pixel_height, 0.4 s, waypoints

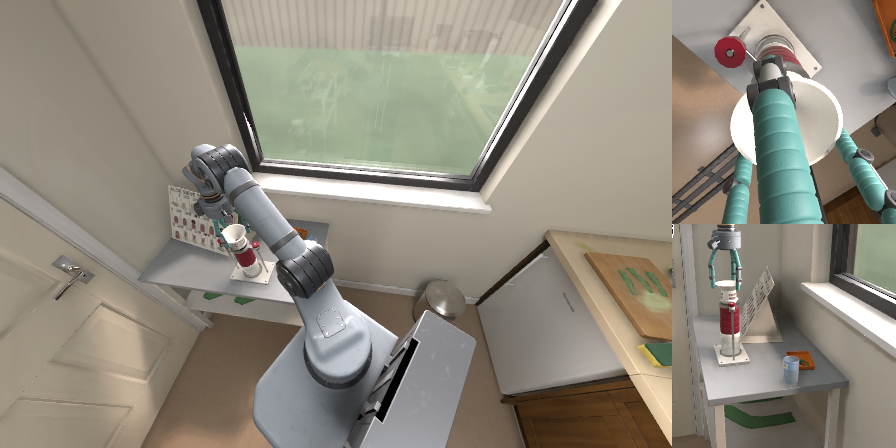R -409 696 566, 0 100 0, 15 0 99, 95. Base. Camera 989, 0 75 67, 100 0 0

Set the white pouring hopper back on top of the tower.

R234236278500500500497 B500500500
